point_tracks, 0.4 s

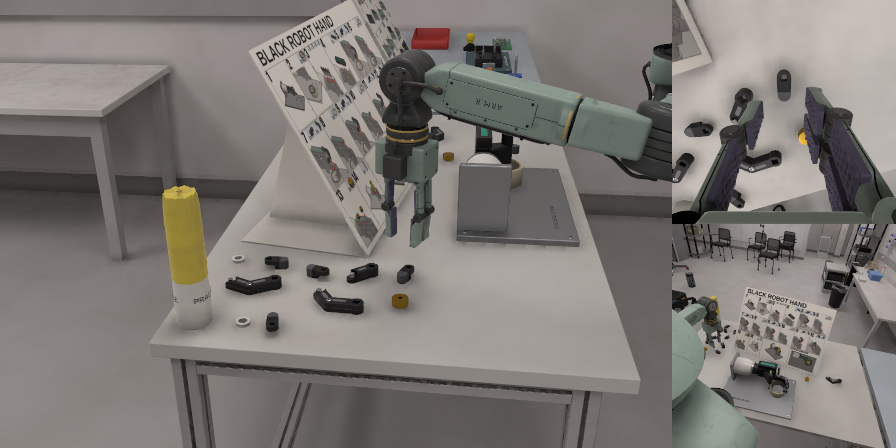R 111 7 1188, 2 90 43, 83 22 -51, 38. Base. Camera 609, -2 -90 -43
0: (405.7, 156.5, 1.137)
1: (388.5, 223.3, 1.203)
2: (420.6, 231.5, 1.173)
base: (0.000, 0.000, 0.000)

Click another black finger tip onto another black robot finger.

0: (405.6, 160.9, 1.142)
1: (388.1, 227.3, 1.208)
2: (420.2, 235.6, 1.178)
